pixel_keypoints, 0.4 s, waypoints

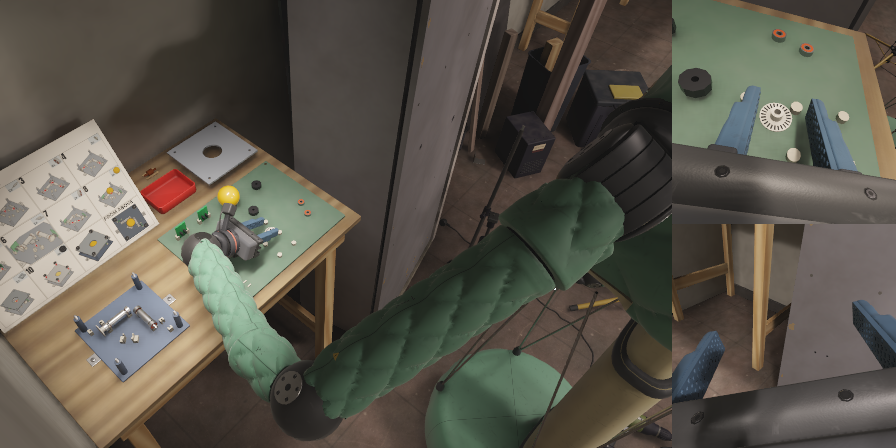R 513 122 1575, -98 -6 20, 12 -94 32, 110. L -173 9 1375, 59 -26 77, 75 53 -40, 40. Base. Camera 1983, 3 -63 -78

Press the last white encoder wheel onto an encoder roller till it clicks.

R721567500 L398528517 B500500500
